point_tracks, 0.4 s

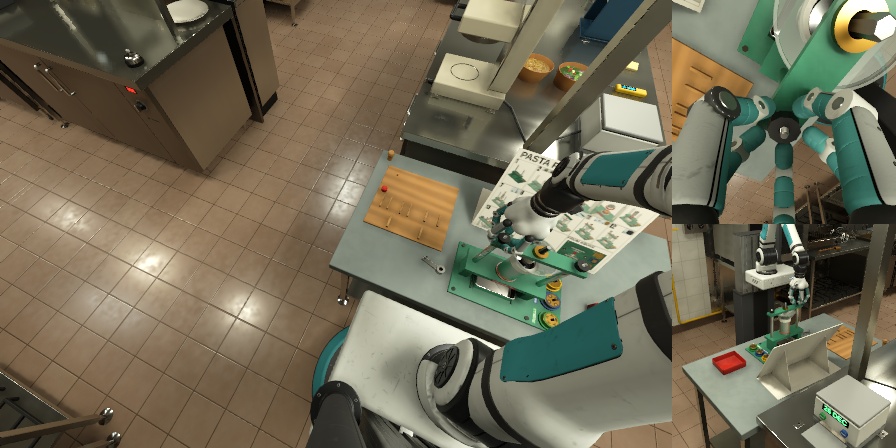R 440 34 695, 0 48 88, -72 61 -33, 36, tips 0 -26 147, 25 -8 147, 15 21 146, -15 21 146, -25 -8 147. Base. Camera 890, 0 -47 -88
0: (534.0, 212.6, 0.590)
1: (509.2, 229.5, 0.704)
2: (498.4, 242.9, 0.686)
3: (0.000, -0.026, 0.147)
4: (0.025, -0.008, 0.147)
5: (0.015, 0.021, 0.146)
6: (-0.015, 0.021, 0.146)
7: (-0.025, -0.008, 0.147)
base: (0.000, 0.000, 0.000)

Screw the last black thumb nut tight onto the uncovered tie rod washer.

0: (534.0, 212.6, 0.590)
1: (508.2, 230.8, 0.702)
2: (499.5, 241.6, 0.688)
3: (0.000, -0.019, 0.147)
4: (0.018, -0.006, 0.147)
5: (0.012, 0.016, 0.146)
6: (-0.012, 0.016, 0.147)
7: (-0.017, -0.006, 0.147)
